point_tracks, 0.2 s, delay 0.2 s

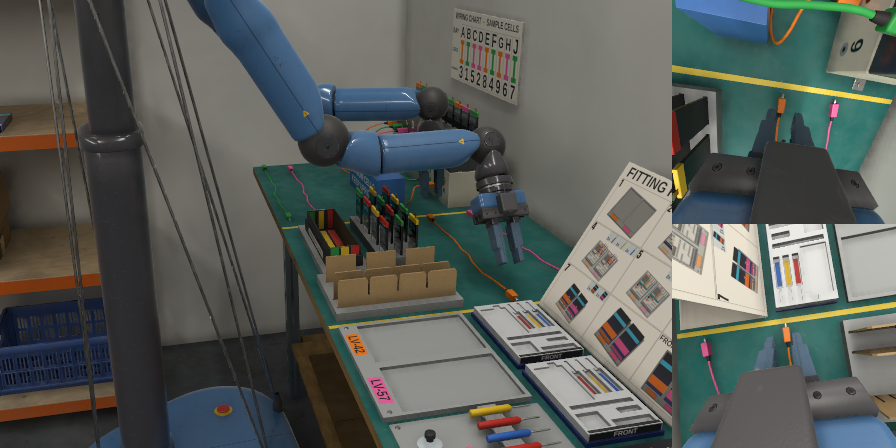R 326 62 1395, 15 96 -22, -97 10 -24, 24. L 227 -78 1764, 7 84 53, 97 -17 15, 24. Base. Camera 622, -1 -94 -35
0: (495.8, 195.1, 1.421)
1: (519.2, 254.9, 1.400)
2: (498.0, 257.4, 1.389)
10: (430.5, 144.7, 1.700)
11: (439.1, 188.6, 1.767)
12: (421.6, 191.7, 1.760)
base: (0.000, 0.000, 0.000)

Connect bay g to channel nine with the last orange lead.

0: (498.4, 197.1, 1.416)
1: (521.5, 257.2, 1.393)
2: (500.0, 259.6, 1.383)
10: (431.4, 146.0, 1.699)
11: (439.8, 190.1, 1.766)
12: (422.4, 193.3, 1.758)
